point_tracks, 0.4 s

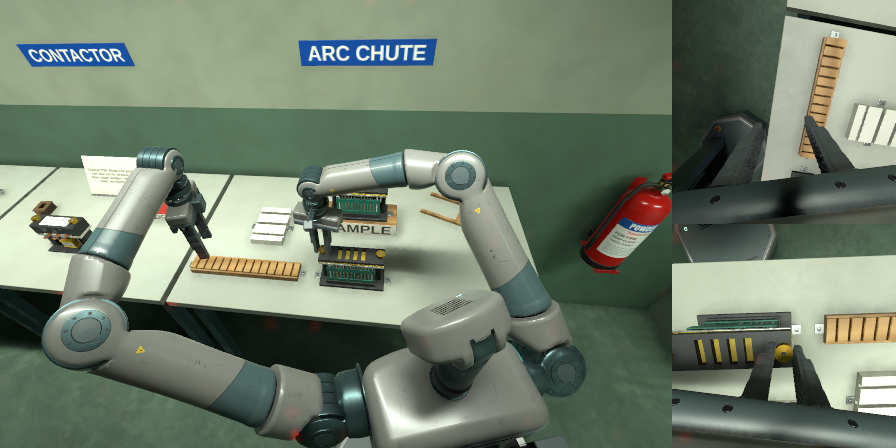R -41 76 995, 6 68 73, -95 -19 25, 24. L -346 53 861, 5 68 73, -17 -71 68, 60. Base. Camera 923, -6 -68 -73
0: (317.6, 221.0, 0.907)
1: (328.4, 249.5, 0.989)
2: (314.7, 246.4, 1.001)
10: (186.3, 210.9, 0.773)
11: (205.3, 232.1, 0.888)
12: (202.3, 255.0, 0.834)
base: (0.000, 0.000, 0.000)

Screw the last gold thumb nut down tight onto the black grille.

0: (317.4, 220.4, 0.907)
1: (330.4, 249.8, 0.987)
2: (311.9, 245.3, 1.003)
10: (186.2, 210.9, 0.773)
11: (205.3, 232.1, 0.888)
12: (202.2, 255.0, 0.834)
